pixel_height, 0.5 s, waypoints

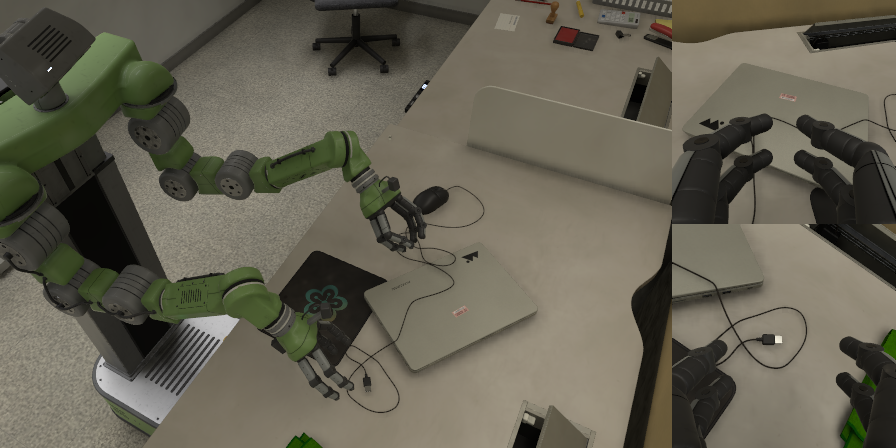R -41 993 528, 64 74 -19, 4 -28 -96, 100, tips 18 -58 147, 18 58 147, -18 58 147, -18 -58 147. L 118 941 801, 58 58 -57, -70 0 -71, 20, tips 18 18 146, 18 -18 147, -18 -18 147, -18 18 147. Camera 1075, -4 74 67, 100 5 0

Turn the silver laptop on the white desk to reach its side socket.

R341362079471471511470t500514500i500482494m500482495r500518495 L443226102497496498501t500500500i500500499m500500499r500500499
